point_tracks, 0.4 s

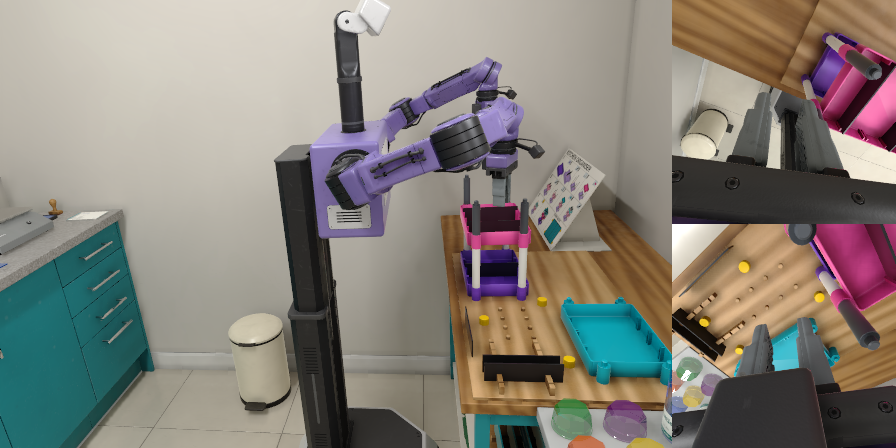R 418 -62 1274, 9 94 34, 58 -33 75, 25. L 495 -281 1651, 9 94 33, 8 32 -94, 25. Base. Camera 1550, -9 -94 -33
0: (501.5, 152.0, 1.234)
1: (497.3, 201.2, 1.258)
2: (503.1, 196.1, 1.291)
10: (486.3, 99.9, 1.612)
11: (488.5, 138.3, 1.630)
12: (483.5, 136.1, 1.672)
base: (0.000, 0.000, 0.000)

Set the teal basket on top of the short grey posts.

0: (538.4, 177.0, 1.164)
1: (529.8, 228.0, 1.193)
2: (541.7, 223.3, 1.215)
10: (486.3, 99.9, 1.612)
11: (488.5, 138.3, 1.631)
12: (483.5, 136.1, 1.673)
